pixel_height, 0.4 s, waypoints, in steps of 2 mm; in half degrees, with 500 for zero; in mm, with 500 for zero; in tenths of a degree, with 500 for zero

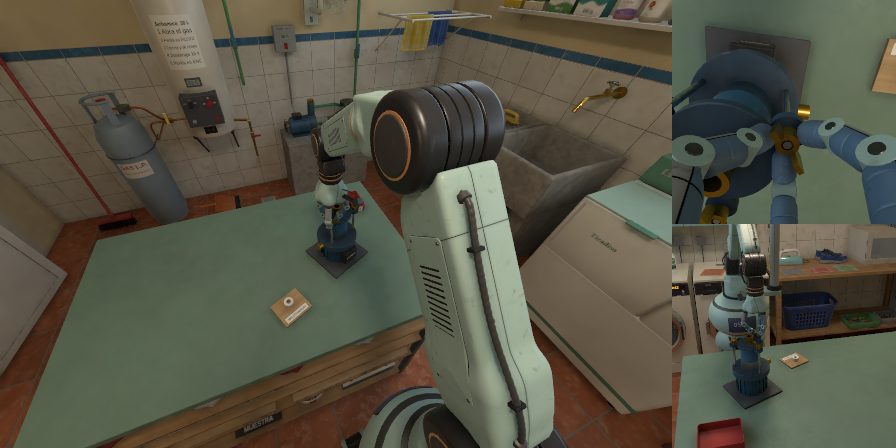R -14 526 538, 0 100 0, -93 0 -37, 15, tips 0 -15 146, 17 10 147, -10 6 148. Base. Camera 1573, 0 71 70, 100 0 0

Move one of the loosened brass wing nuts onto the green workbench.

R331218526500500500485t500505498i492496497m507496495 B500500500
